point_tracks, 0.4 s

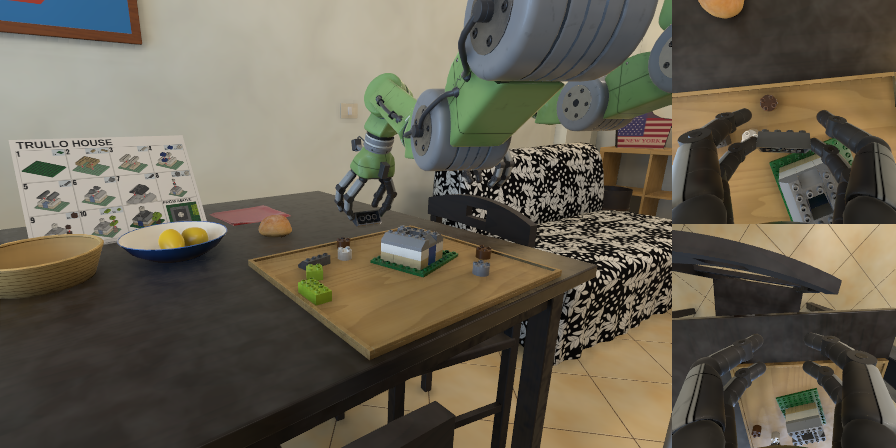R 389 -115 1003, 1 97 26, 54 21 -81, 45, tips 18 -31 147, 18 30 147, -18 30 147, -18 -30 146. L 62 -35 880, -16 82 55, 89 -12 44, 72, tips 19 44 147, 18 -44 147, -18 -37 147, -18 37 146. Base. Camera 303, -1 -97 -26
0: (488.2, 131.7, 0.972)
1: (473.6, 177.6, 1.030)
2: (495.0, 180.5, 0.977)
3: (0.018, -0.031, 0.147)
4: (0.018, 0.030, 0.147)
5: (-0.018, 0.030, 0.147)
6: (-0.018, -0.030, 0.146)
10: (373.2, 160.0, 0.814)
11: (378.8, 205.5, 0.901)
12: (344.2, 209.7, 0.860)
13: (0.019, 0.044, 0.147)
14: (0.018, -0.044, 0.147)
15: (-0.018, -0.037, 0.147)
16: (-0.018, 0.037, 0.146)
base: (0.000, 0.000, 0.000)

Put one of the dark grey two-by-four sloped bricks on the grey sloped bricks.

0: (488.1, 131.7, 0.972)
1: (473.6, 177.6, 1.030)
2: (494.9, 180.5, 0.977)
3: (0.018, -0.030, 0.147)
10: (391.6, 167.3, 0.726)
11: (376.8, 204.7, 0.836)
12: (345.4, 211.0, 0.777)
14: (0.018, -0.045, 0.147)
15: (-0.018, -0.024, 0.144)
16: (-0.018, 0.024, 0.144)
